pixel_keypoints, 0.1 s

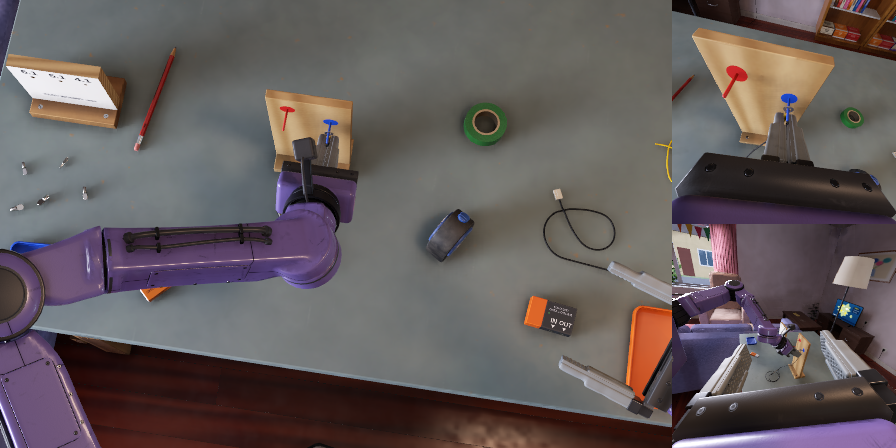R 254 93 927, -87 -45 19, 43 -89 -11, 94. L -11 -100 1256, 13 -62 77, 99 15 -4, 4. Camera 1354, 0 -24 -97

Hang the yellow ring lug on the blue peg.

R866728500 L478466501498386501484382501
